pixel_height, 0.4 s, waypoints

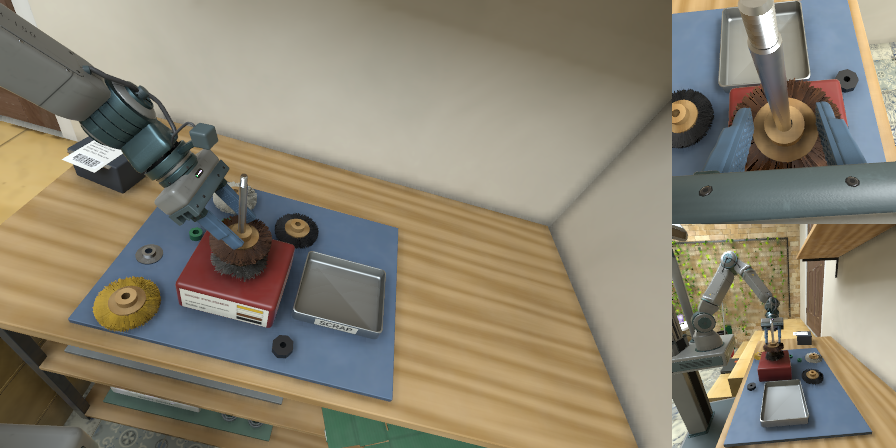R -61 426 384, 73 67 -12, -16 0 -99, 50. Camera 605, 16 70 70, 98 -22 0

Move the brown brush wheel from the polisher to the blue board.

R240227179500500500450
